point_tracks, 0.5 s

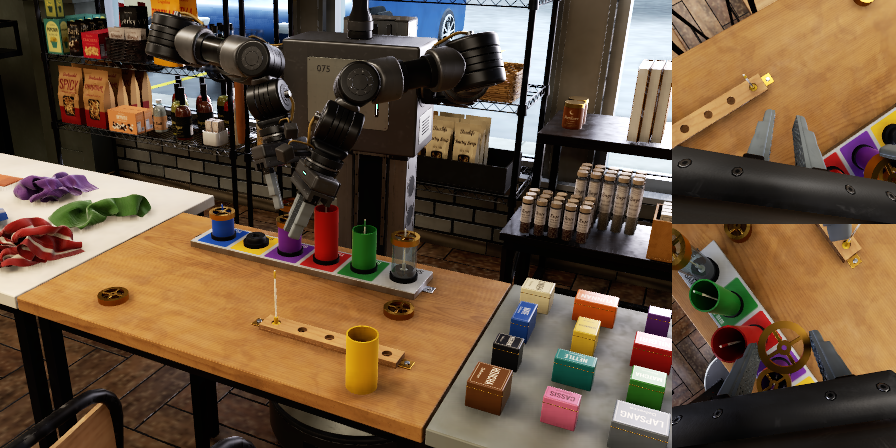R -89 -50 1427, 22 97 8, -78 22 -58, 58. L -79 9 1291, -41 88 23, -32 -37 87, 22. Base. Camera 669, 1 -92 -38
0: (277.9, 141.0, 1.418)
1: (306.8, 194.8, 1.450)
2: (275.4, 202.7, 1.405)
10: (318.4, 169.4, 1.263)
11: (289.3, 223.7, 1.309)
12: (295.4, 232.4, 1.272)
base: (0.000, 0.000, 0.000)

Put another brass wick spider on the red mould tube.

0: (309.2, 128.3, 1.441)
1: (335.9, 181.2, 1.476)
2: (310.8, 188.5, 1.431)
10: (302.3, 194.3, 1.200)
11: (272.2, 251.9, 1.241)
12: (279.9, 261.5, 1.205)
